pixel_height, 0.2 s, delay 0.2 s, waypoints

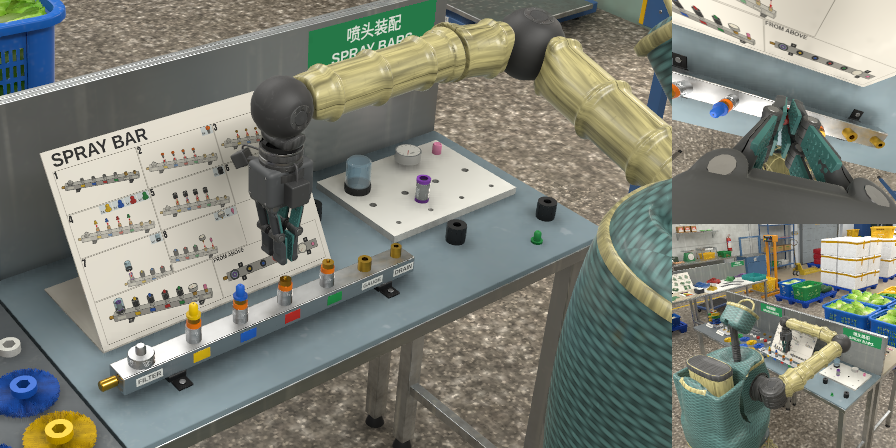R -43 925 1388, 0 100 1, 78 -1 62, 6. Base. Camera 1050, 2 54 84, 100 -4 0

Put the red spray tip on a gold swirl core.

R276246126500500500498 B500500500
